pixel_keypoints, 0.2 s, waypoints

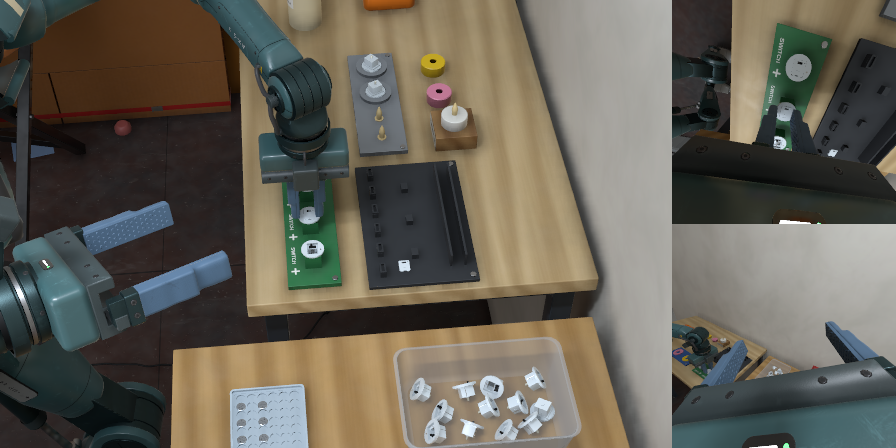R -120 14 884, 86 -35 37, 49 33 -81, 110. L -39 -23 1491, 2 66 75, 100 -8 4, 20. Base. Camera 1946, -3 -67 -75

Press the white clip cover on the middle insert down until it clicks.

R203610500 L459383497478476498449479497 B500500500
